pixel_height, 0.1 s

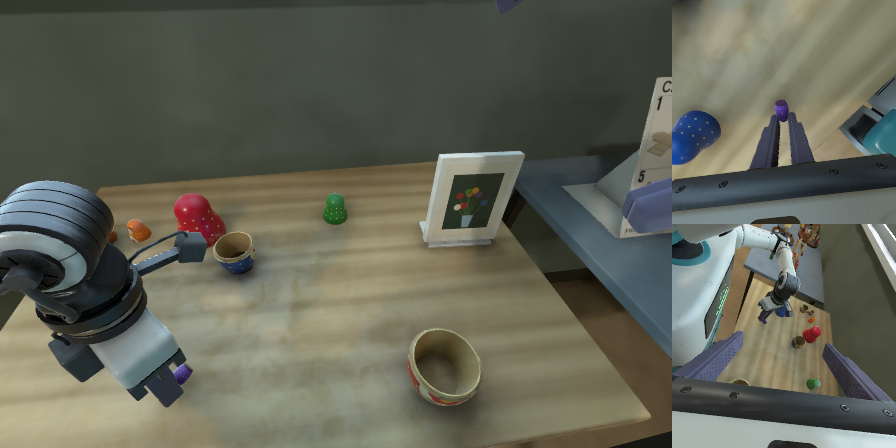R 107 42 142, -78 62 11, -13 -34 93, 128. L -216 409 118, -6 99 -9, 80 0 -60, 14. Base. Head -11 45. Camera 452, 0 71 71, 100 0 0

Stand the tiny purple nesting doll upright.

R577062410 L165382040500517500494 B500500500
